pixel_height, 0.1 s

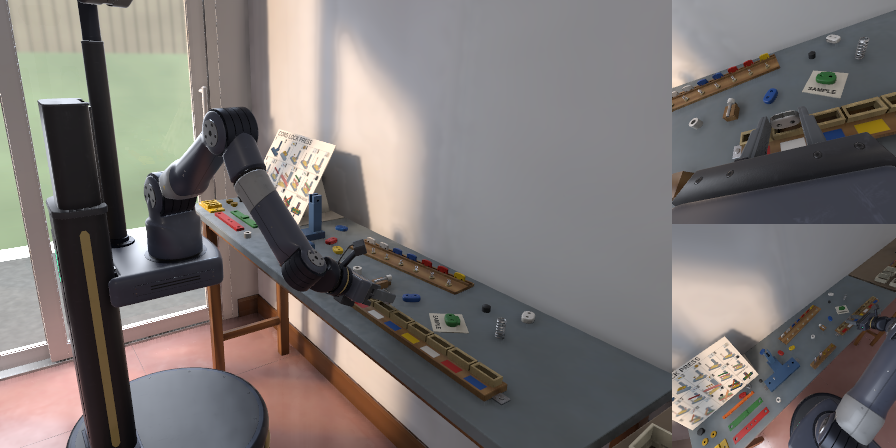R 110 506 1018, 74 46 49, 55 0 -84, 42. Base. Camera 570, 1 32 95, 100 -2 0

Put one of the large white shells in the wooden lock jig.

R382293061500501500498 B500500500
